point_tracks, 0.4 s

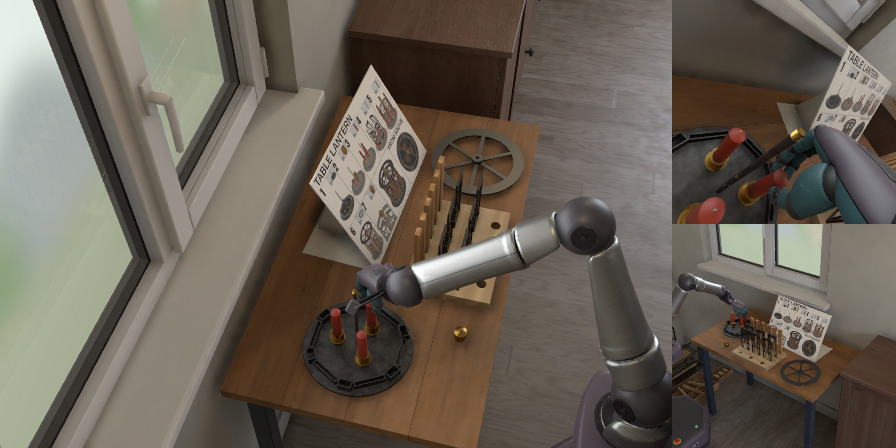R 76 169 1817, 4 61 79, -45 -70 55, 13, tips 15 30 125, 25 59 126, 6 58 126, -10 43 56, -22 42 51. Base. Camera 1631, -5 -64 -77
0: (370.1, 270.3, 1.721)
1: (374.1, 307.7, 1.807)
2: (366.7, 296.0, 1.826)
3: (0.015, 0.030, 0.125)
4: (0.025, 0.059, 0.126)
5: (0.006, 0.058, 0.126)
6: (-0.010, 0.043, 0.056)
7: (-0.022, 0.042, 0.051)
base: (0.000, 0.000, 0.000)

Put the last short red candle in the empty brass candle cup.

0: (370.0, 273.4, 1.725)
1: (372.9, 307.6, 1.816)
2: (368.4, 300.5, 1.827)
3: (0.019, 0.046, 0.121)
4: (0.022, 0.045, 0.121)
5: (0.006, 0.055, 0.124)
7: (-0.021, 0.042, 0.051)
